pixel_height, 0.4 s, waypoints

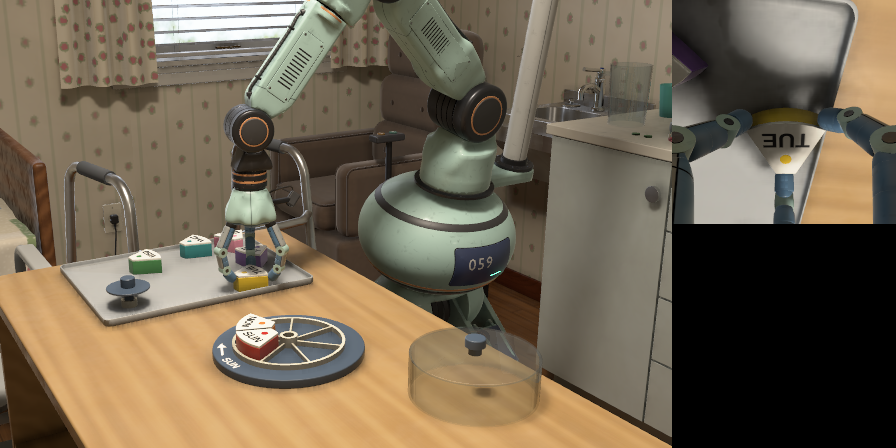R -150 520 1414, -1 100 -1, 13 0 -99, 63, tips 0 -38 147, 35 20 147, -35 20 147. Base. Camera 556, 0 30 96, 100 0 0

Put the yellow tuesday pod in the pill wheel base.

R250266040500500500483t500506499i492496498m510494498 B500500500
